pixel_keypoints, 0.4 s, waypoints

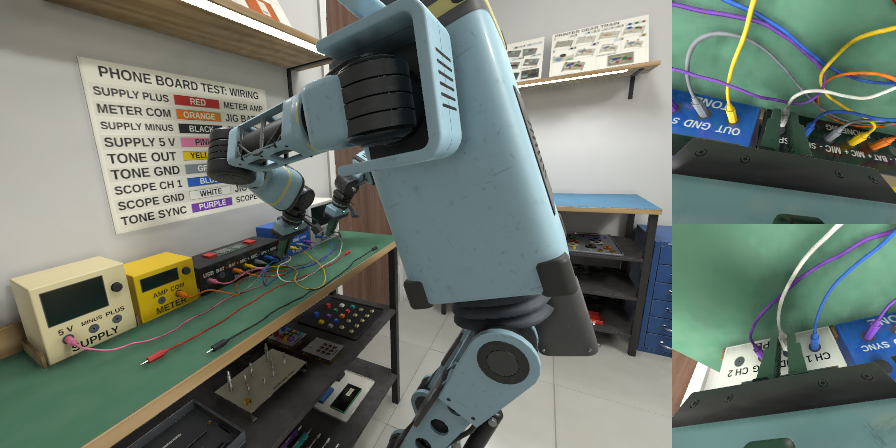R -24 32 1229, -31 85 43, -55 21 -81, 10. L -172 92 1009, -31 85 43, -54 21 -81, 11. Base. Camera 1143, -6 -97 -22

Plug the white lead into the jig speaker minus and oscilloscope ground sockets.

R501471503493509499491511507 L453494504443542508446539499 B500500500
